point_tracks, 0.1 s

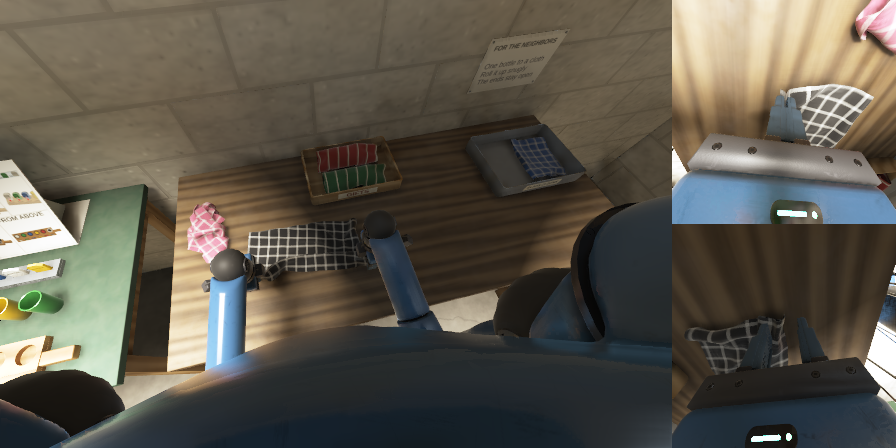R 104 110 821, 0 48 88, 23 86 -46, 37. L -244 164 797, -4 32 95, -23 -92 30, 3. Base. Camera 836, 0 -48 -88
0: (373.2, 242.4, 0.715)
1: (365.8, 249.9, 0.834)
2: (371.1, 266.8, 0.808)
10: (242.5, 271.4, 0.683)
11: (253.7, 273.5, 0.800)
12: (254.7, 280.9, 0.793)
base: (0.000, 0.000, 0.000)

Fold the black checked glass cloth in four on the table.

0: (372.3, 242.6, 0.719)
1: (365.0, 250.0, 0.838)
2: (370.3, 266.9, 0.811)
10: (242.5, 271.4, 0.683)
11: (253.6, 273.4, 0.800)
12: (254.7, 281.1, 0.793)
